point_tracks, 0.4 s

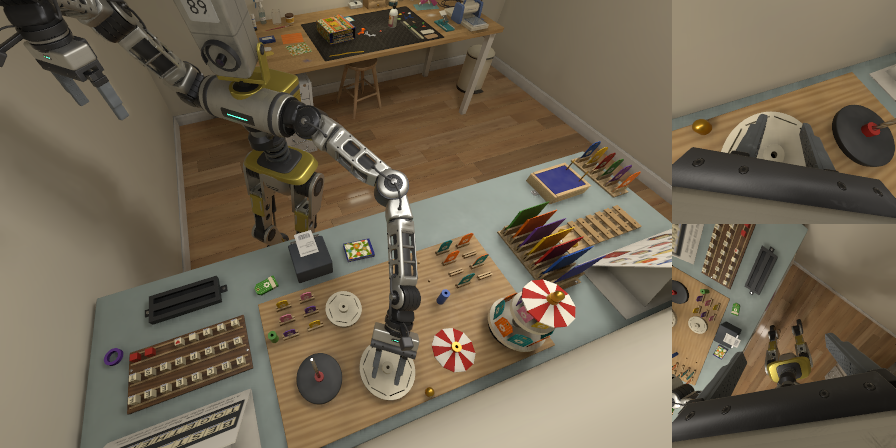R -485 -244 619, 2 58 82, -90 -35 27, 110. L 127 384 764, -20 97 11, -96 -22 18, 46. Base. Camera 921, -2 -58 -82
0: (53.2, 41.9, 0.521)
1: (121.4, 112.1, 0.601)
2: (78.0, 96.9, 0.637)
10: (395.6, 330.2, 0.751)
11: (372.1, 370.4, 0.770)
12: (398.0, 378.6, 0.758)
base: (0.000, 0.000, 0.000)

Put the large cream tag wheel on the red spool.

10: (398.0, 323.7, 0.755)
11: (375.0, 362.3, 0.781)
12: (400.6, 370.2, 0.769)
